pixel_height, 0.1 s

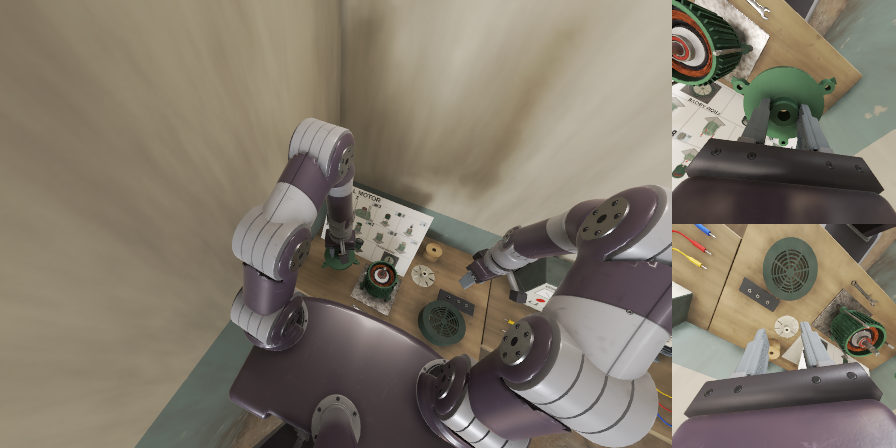R 406 646 237, 0 100 0, -96 0 -29, 46. L 13 723 368, 0 100 0, -100 0 7, 39. Base. Camera 946, 0 83 56, 100 0 0

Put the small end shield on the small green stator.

R472280300500500500500 L352251261499519500481 B500500500
